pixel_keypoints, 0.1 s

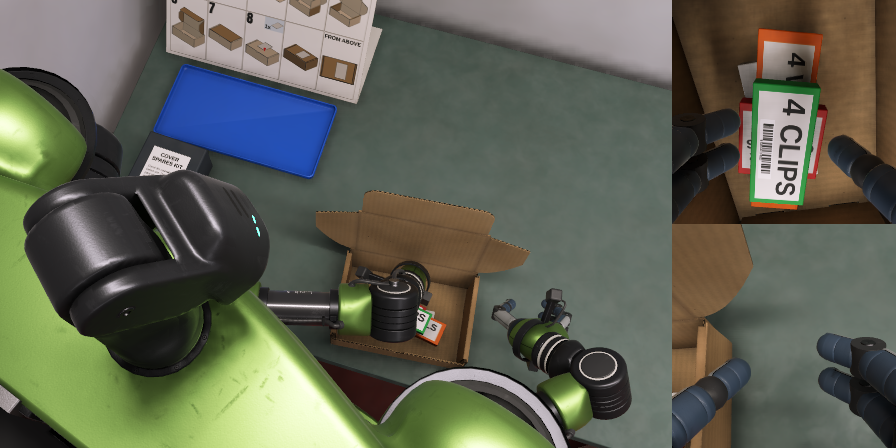R 318 141 1247, 11 -29 95, 98 18 -6, 40, tips 0 -29 145, 12 28 147, -12 28 147. L 113 147 1328, 0 36 93, 45 -83 32, 52, tips 0 35 145, 12 -34 146, -12 -34 146. Base. Camera 2218, 0 -35 -94

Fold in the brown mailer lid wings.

R700672500673620500706630500t500500500i500500500m500500500 L572584466574584470555643468t500500500i500499500m500499500 B500500500
